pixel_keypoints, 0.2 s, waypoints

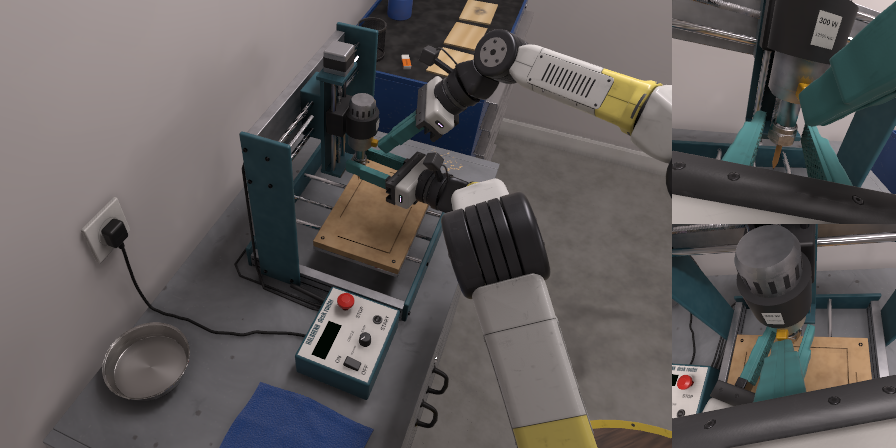R 96 -151 1030, -66 44 61, 14 -73 67, 0. L 48 -127 1081, -80 -37 48, 60 -59 54, 42. Camera 915, 1 -67 -74

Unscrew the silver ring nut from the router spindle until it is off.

R597325499547384499548374499 L580424511530390501516418498
